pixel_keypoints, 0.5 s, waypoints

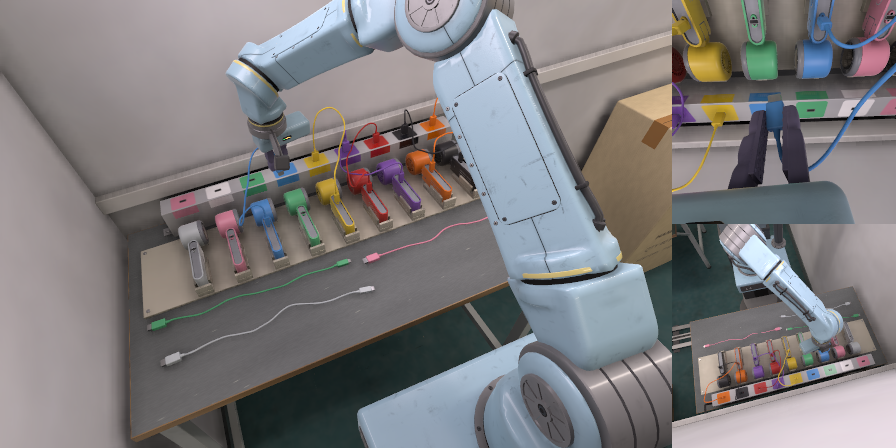R -124 -122 762, 0 60 80, -84 44 -33, 15. Base. Camera 640, -8 -67 -73

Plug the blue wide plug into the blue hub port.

R437342591447388595434393603 B500500500
